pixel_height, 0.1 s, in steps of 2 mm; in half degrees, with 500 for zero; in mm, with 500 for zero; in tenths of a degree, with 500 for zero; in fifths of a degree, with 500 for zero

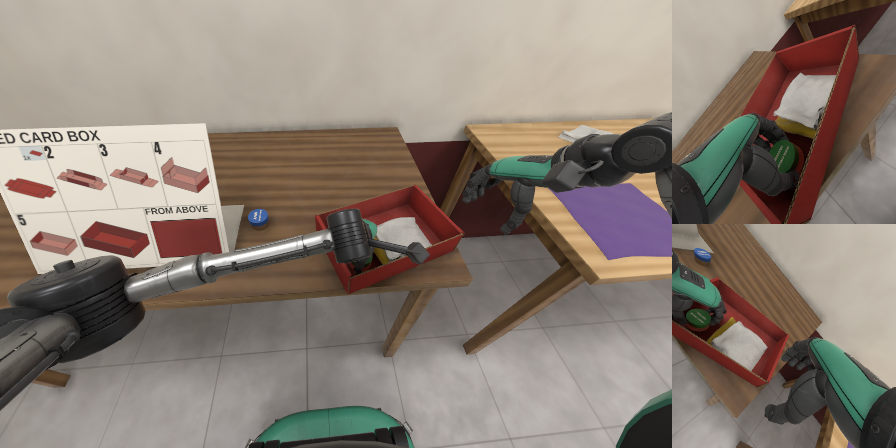R 284 332 328, 1 100 1, -42 0 91, 72, tips 15 3 124, 21 90 125, 4 91 125, -12 91 121, -28 92 108. L 63 473 318, 0 100 0, -28 -1 -96, 43, tips 15 -17 124, 21 -75 125, 4 -75 126, -12 -68 122, -28 -70 109. Base. Head -5 42. Camera 1307, 1 75 66, 100 -1 0

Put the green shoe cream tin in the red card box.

R487210488500500500499t500500500i500500500m500500500r500500500l500501500 L361258415500500500485t502481497i499513498m501508498r500500500l500500500 B500500500
